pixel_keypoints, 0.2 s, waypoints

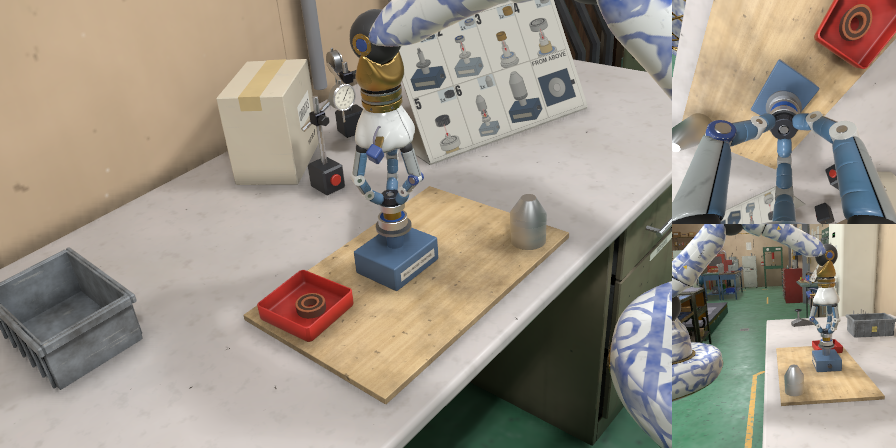R 85 -49 1154, 12 84 53, -74 -28 61, 23, tips 0 -20 145, 17 10 145, -17 10 146. Base. Camera 736, -12 -84 -53

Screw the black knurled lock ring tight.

R547349499553460499553446498t500514493i483490491m518487489 B500500500
